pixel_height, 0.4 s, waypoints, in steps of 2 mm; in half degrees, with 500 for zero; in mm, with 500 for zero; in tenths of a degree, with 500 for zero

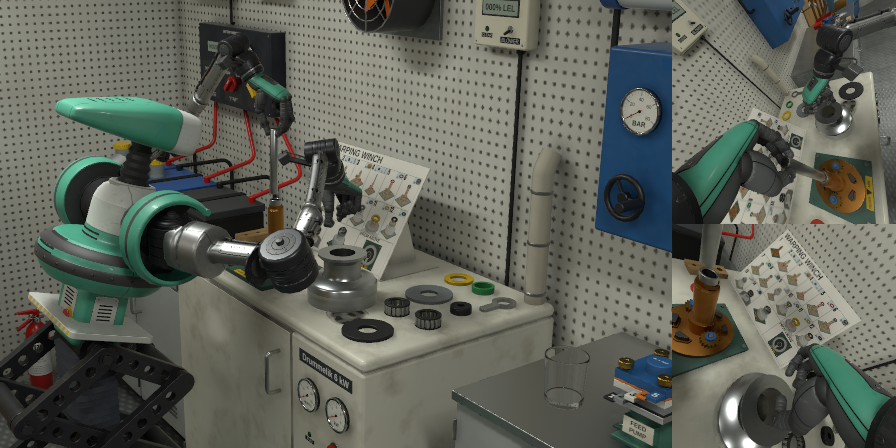R 3 612 2018, 1 100 0, 42 0 91, 17, tips 17 24 106, 17 70 107, 6 43 74, -10 40 66, -22 39 59. L -147 423 2182, 0 100 0, -96 0 27, 10, tips 15 -33 124, 24 -59 125, 6 -58 125, -10 -43 56, -22 -42 50. Base. Camera 1595, 0 29 96, 100 0 0

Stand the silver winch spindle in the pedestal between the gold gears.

R335225492t500500500i500500500m500500500r500500500l500500500 L274133582500500501490t503476490i497514495m499511494r500500500l500500500 B500500500
